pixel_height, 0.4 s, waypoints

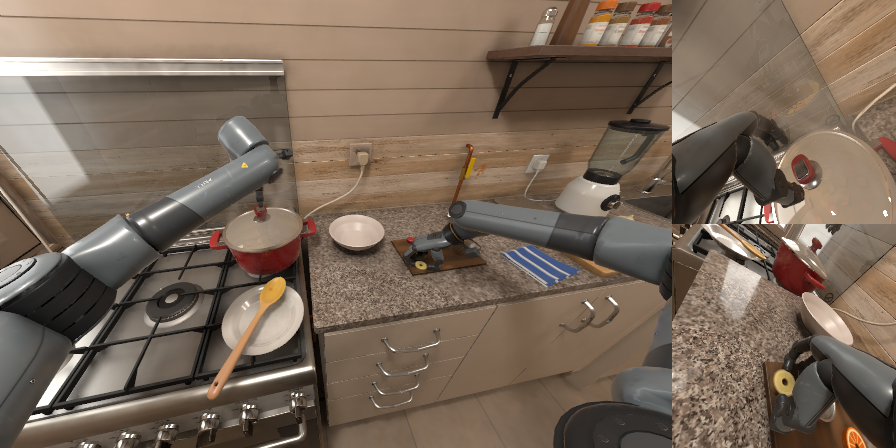R 268 511 514, 0 100 0, -91 0 42, 18, tips 17 22 107, 26 69 108, 6 44 68, -13 40 60. L -228 293 586, -6 99 11, 44 12 -89, 62, tips 17 -7 124, 27 -86 125, 6 -86 125, -16 -86 121. Base. Head -15 34. Camera 520, 0 56 83, 100 0 0

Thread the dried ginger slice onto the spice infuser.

R422255053500500500485t501505499i499495499m500500495r500501496 L257194226500500500501t500500500i500500500m500500500r500500500 B500500500 E500500
